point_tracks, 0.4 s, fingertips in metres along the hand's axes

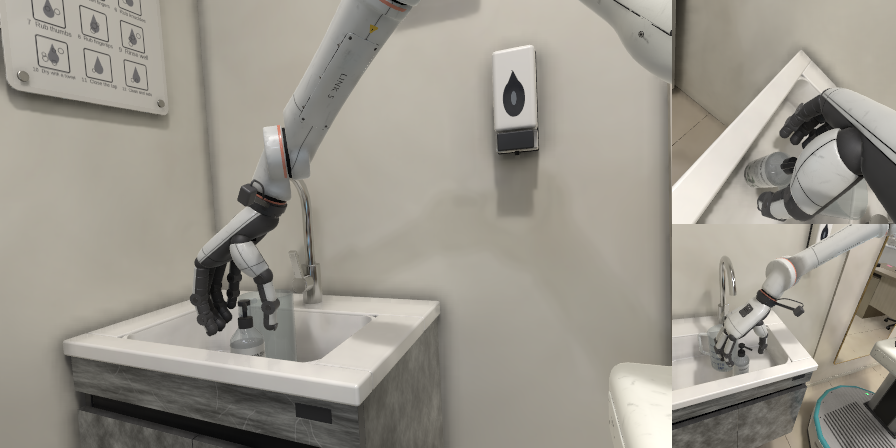R -160 162 731, 18 98 9, -92 14 37, 90, tips 21 11 177, 30 122 178, 6 123 178, -18 123 173, -38 124 156. Camera 350, -6 -100 -6
0: (225.1, 250.0, 0.721)
1: (267.9, 317.8, 0.711)
2: (212.9, 321.5, 0.752)
3 thumb: (0.021, 0.011, 0.177)
4 index: (0.030, 0.122, 0.178)
5 middle: (0.006, 0.123, 0.178)
6 ring: (-0.018, 0.123, 0.173)
7 little: (-0.038, 0.124, 0.156)

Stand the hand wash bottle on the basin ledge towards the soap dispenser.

0: (224.1, 252.2, 0.716)
1: (272.5, 314.6, 0.732)
2: (212.9, 321.6, 0.755)
4 index: (0.030, 0.123, 0.178)
5 middle: (0.006, 0.122, 0.178)
7 little: (-0.039, 0.129, 0.154)
